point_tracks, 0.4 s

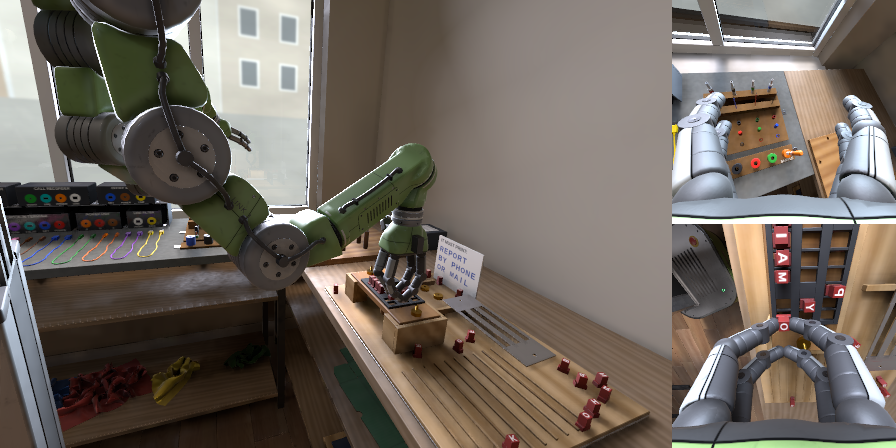R 130 140 653, -5 96 28, 93 -6 36, 7, tips 18 -11 147, 18 12 147, -18 5 146, -18 -7 146. L -399 -280 1168, 6 38 92, 98 -22 2, 126, tips 18 74 147, 18 -74 147, -18 -74 147, -18 74 147. Base. Camera 425, 5 -96 -27
0: (403.7, 235.5, 0.619)
1: (391.7, 291.0, 0.648)
2: (403.0, 289.2, 0.657)
3: (0.018, -0.011, 0.147)
4: (0.018, 0.012, 0.147)
5: (-0.018, 0.005, 0.146)
6: (-0.018, -0.007, 0.146)
10: (214.5, 126.6, 1.058)
11: (247.2, 143.9, 1.170)
12: (208.6, 152.2, 1.166)
13: (0.018, 0.074, 0.147)
14: (0.018, -0.074, 0.147)
15: (-0.018, -0.074, 0.147)
16: (-0.018, 0.074, 0.147)
base: (0.000, 0.000, 0.000)

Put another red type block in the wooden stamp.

0: (403.2, 236.2, 0.621)
1: (392.9, 291.5, 0.650)
2: (401.2, 290.2, 0.657)
3: (0.018, -0.004, 0.144)
4: (0.018, 0.001, 0.143)
5: (-0.018, -0.001, 0.143)
6: (-0.018, 0.000, 0.143)
10: (214.4, 126.6, 1.058)
11: (247.1, 143.9, 1.170)
12: (208.6, 152.3, 1.166)
